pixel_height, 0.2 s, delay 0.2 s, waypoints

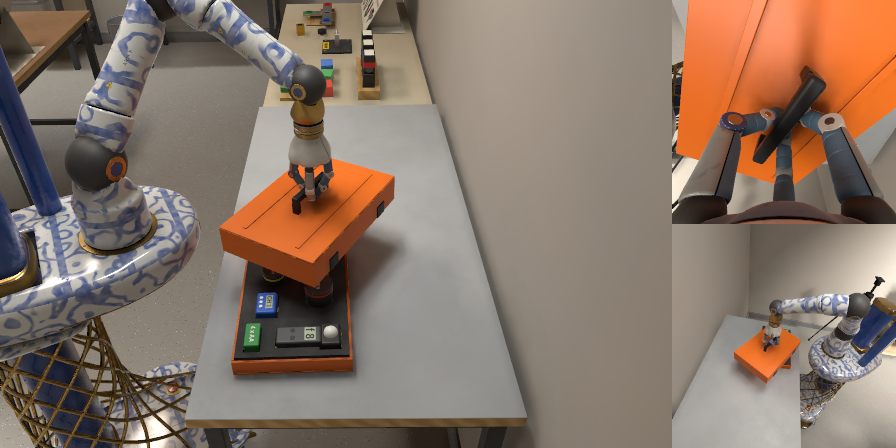R -65 712 1011, -1 100 0, 86 1 -52, 0, tips 0 -9 144, 6 4 143, -6 4 143. Base. Camera 916, -1 62 79, 100 2 0

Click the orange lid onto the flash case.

R300216204499455500500t500507497i492495495m509495495 B500500500
